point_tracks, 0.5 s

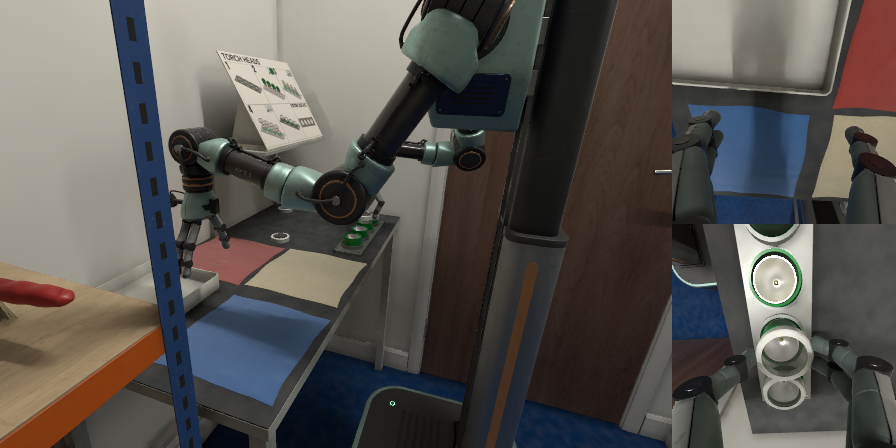R 100 -36 1264, -3 94 34, -94 -14 32, 54, tips 0 -36 145, 12 35 147, -12 35 147. L -283 68 786, -3 94 34, 32 -31 90, 126, tips 0 75 145, 12 -74 147, -12 -74 147. Base. Camera 1216, 3 -94 -34
0: (365.6, 178.8, 1.224)
1: (374.0, 214.0, 1.252)
2: (353.5, 211.2, 1.276)
3: (0.000, -0.036, 0.145)
4: (0.012, 0.035, 0.147)
5: (-0.012, 0.035, 0.147)
10: (199.1, 201.2, 0.746)
11: (224.4, 242.2, 0.852)
12: (181.1, 268.6, 0.721)
13: (0.000, 0.075, 0.145)
14: (0.012, -0.074, 0.147)
15: (-0.012, -0.074, 0.147)
base: (0.000, 0.000, 0.000)

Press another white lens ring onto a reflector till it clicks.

0: (366.4, 179.6, 1.223)
1: (372.8, 214.5, 1.253)
2: (356.3, 212.2, 1.273)
3: (0.000, -0.028, 0.144)
4: (0.012, 0.029, 0.146)
5: (-0.012, 0.029, 0.146)
10: (199.1, 201.3, 0.746)
11: (224.3, 242.2, 0.852)
12: (181.0, 268.7, 0.721)
